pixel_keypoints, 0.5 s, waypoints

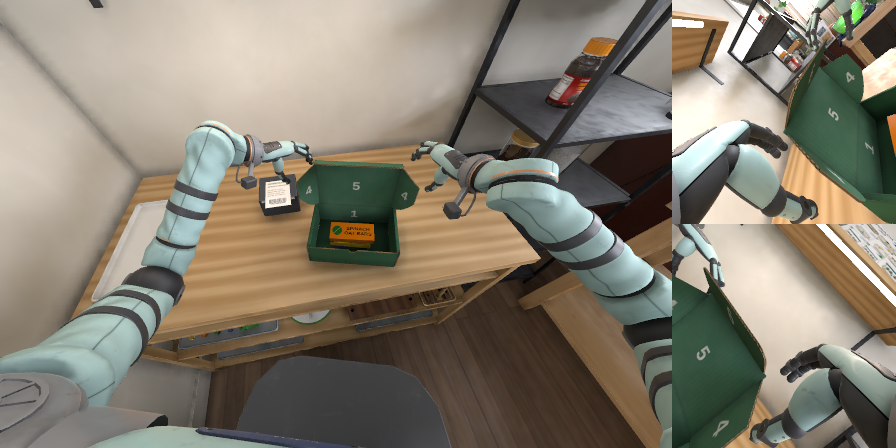R 192 -115 498, -15 13 98, -34 -94 8, 63, tips 13 2 105, 18 77 105, 4 77 106. L -96 -137 570, 31 38 87, -73 68 -4, 63, tips 13 -2 104, 18 -77 106, 3 -77 105. Base. Head 6 46. Camera 1372, -1 -61 -79

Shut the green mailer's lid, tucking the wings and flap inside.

R613377659592446604567406611t500501500i500500500m500500500 L435368501t500500500i500500500m500500501 B500500500 E500500
